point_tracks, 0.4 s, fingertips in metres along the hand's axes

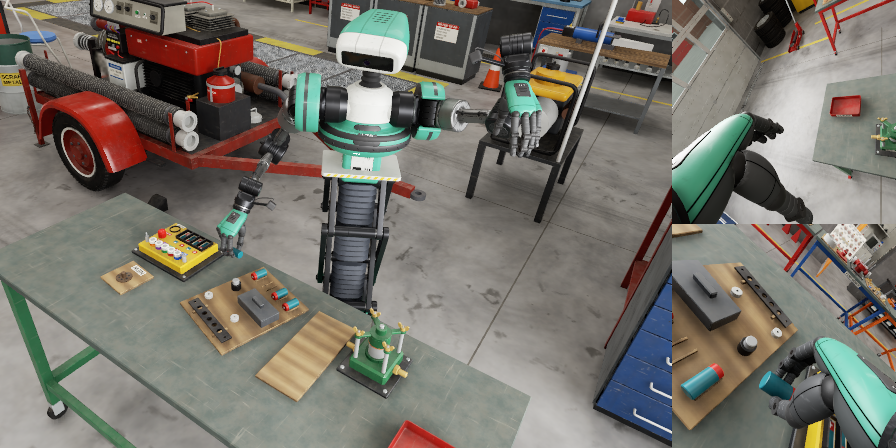R -336 89 1654, -8 83 55, -53 43 -73, 21, tips 15 28 124, 23 64 125, 6 64 125, -10 41 56, -22 42 51. L 404 -198 1187, -8 83 55, -12 -56 82, 96, tips 15 12 123, 21 -106 124, 4 -106 125, -13 -107 122, -28 -104 102. Base. Camera 1103, 7 -83 -55
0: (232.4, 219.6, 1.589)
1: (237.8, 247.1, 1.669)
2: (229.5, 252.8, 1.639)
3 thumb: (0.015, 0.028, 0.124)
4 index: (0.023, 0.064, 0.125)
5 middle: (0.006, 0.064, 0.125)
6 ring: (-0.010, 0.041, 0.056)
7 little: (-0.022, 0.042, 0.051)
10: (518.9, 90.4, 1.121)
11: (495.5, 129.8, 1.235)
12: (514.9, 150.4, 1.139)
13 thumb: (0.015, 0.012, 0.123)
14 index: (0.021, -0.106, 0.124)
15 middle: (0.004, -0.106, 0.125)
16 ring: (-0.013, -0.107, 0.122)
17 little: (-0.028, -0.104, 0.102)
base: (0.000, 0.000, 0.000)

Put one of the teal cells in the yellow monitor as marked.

0: (217.5, 210.8, 1.610)
1: (223.2, 240.2, 1.682)
2: (215.6, 241.6, 1.672)
3 thumb: (0.015, 0.043, 0.120)
4 index: (0.023, 0.058, 0.123)
5 middle: (0.006, 0.056, 0.123)
6 ring: (-0.010, 0.043, 0.055)
7 little: (-0.021, 0.041, 0.052)
10: (518.9, 90.4, 1.120)
11: (495.5, 129.8, 1.235)
12: (514.9, 150.4, 1.139)
